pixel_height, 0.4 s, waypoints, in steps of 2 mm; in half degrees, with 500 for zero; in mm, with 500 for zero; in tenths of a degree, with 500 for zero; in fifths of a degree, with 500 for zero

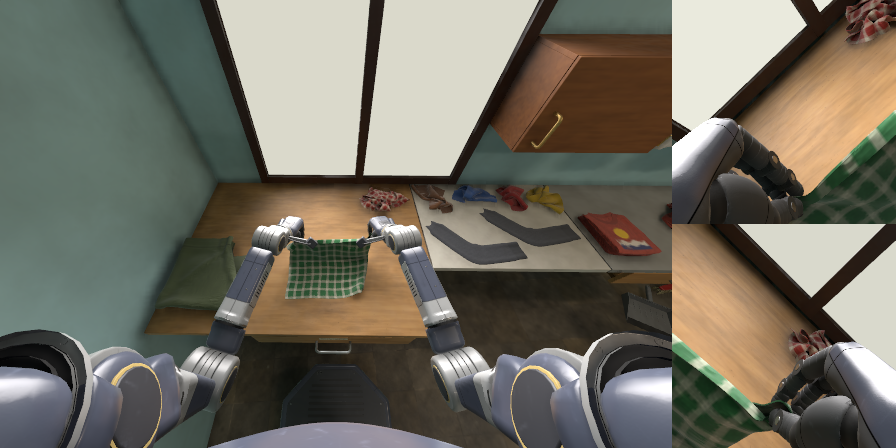R 136 666 456, -2 99 13, -18 -13 98, 0, tips 18 51 122, 22 66 125, 3 60 125, -13 59 122, -28 61 109. L -131 666 455, 2 99 14, -17 14 -98, 0, tips 16 -41 125, 22 -53 127, 6 -51 125, -13 -47 122, -28 -49 109. Base. Head 0 52. Camera 1566, 0 79 62, 100 0 0

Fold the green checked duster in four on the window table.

R373237451500500500501t502528482i499484495m501489495r500500500l500500500 L298237450t504463479i496524489m499510495l500499500
